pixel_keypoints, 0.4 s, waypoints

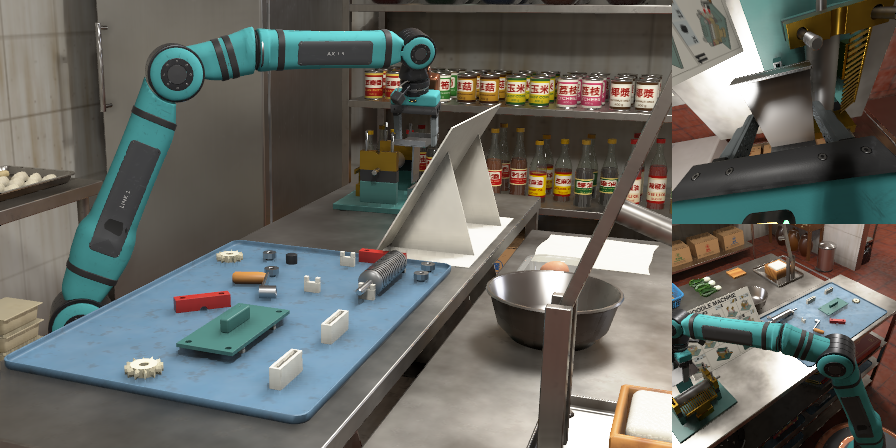R 194 -205 2161, 6 89 46, -94 -10 32, 75. Base. Camera 495, 0 -97 -25

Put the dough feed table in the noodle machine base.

R577302499595375500561371498 B500500500
